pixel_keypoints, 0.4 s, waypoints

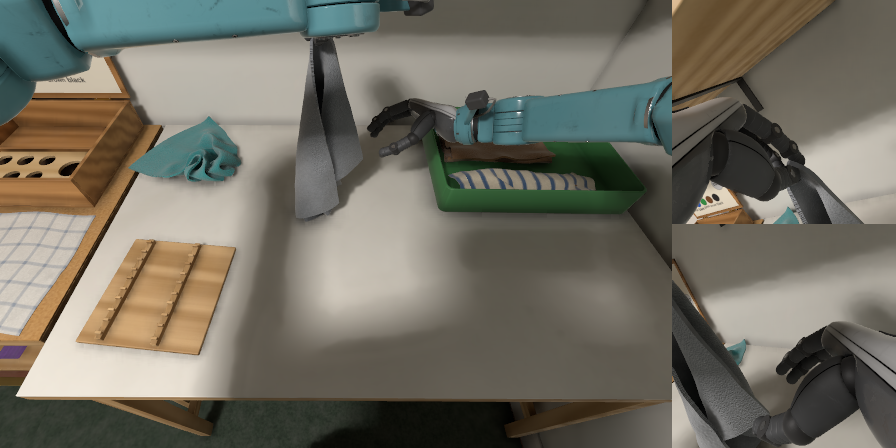R 82 -157 598, -85 45 28, -22 -78 59, 51, tips 15 14 124, 21 79 125, 4 80 126. L -26 -266 454, -1 10 99, 36 93 -9, 0, tips 15 -42 123, 26 -52 125, 4 -54 124. Base. Head 0 52. Camera 520, 0 -62 -78

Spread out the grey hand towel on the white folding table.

R584336516530405519522372511t500504500i500498500m500498500 L475117500483225500478207500t503480491i494514492m501506497 B500500500 E500502
